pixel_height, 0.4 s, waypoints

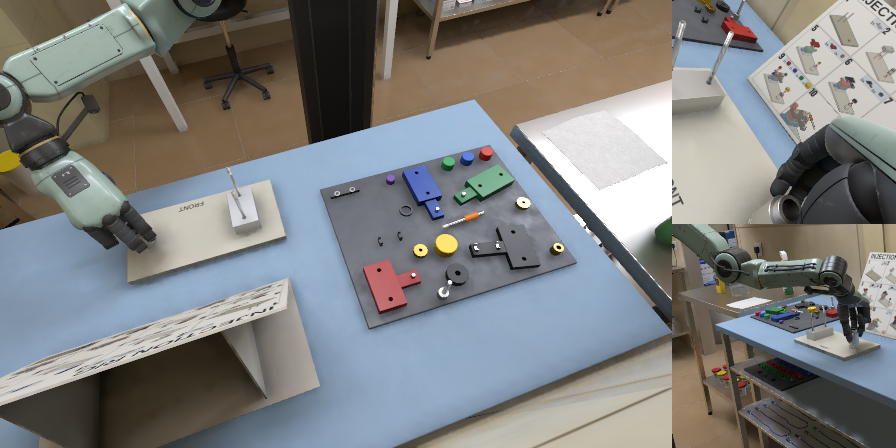R -391 535 332, 0 100 -1, 70 0 -72, 36, tips 20 28 148, 31 84 150, 9 84 150, -13 48 80. Base. Camera 600, -4 85 53, 100 4 0

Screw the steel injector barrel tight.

R134228066500480500501t500500500m500500500r500500500 B500500500
